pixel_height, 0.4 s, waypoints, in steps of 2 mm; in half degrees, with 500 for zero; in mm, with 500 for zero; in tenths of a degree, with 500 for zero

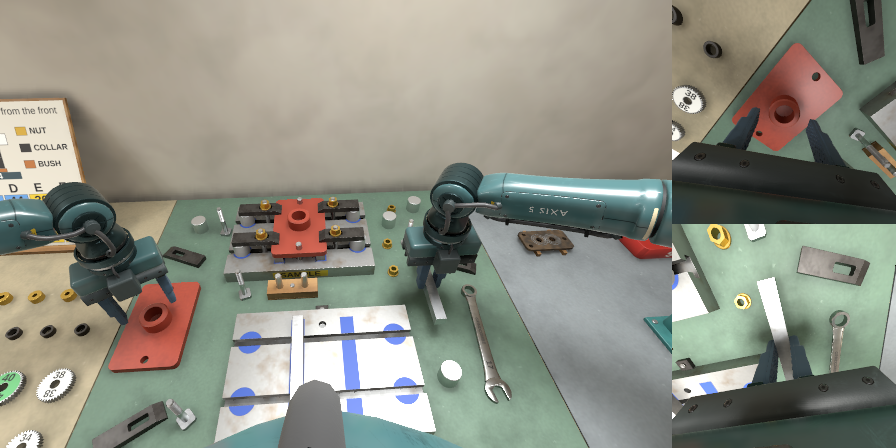R 169 490 365, 0 100 1, 100 0 7, 18. L -319 480 307, 0 100 0, 84 0 55, 66. Base. Camera 1404, 0 69 72, 100 0 0

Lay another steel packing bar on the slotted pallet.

R381317475500500500490 L145304462
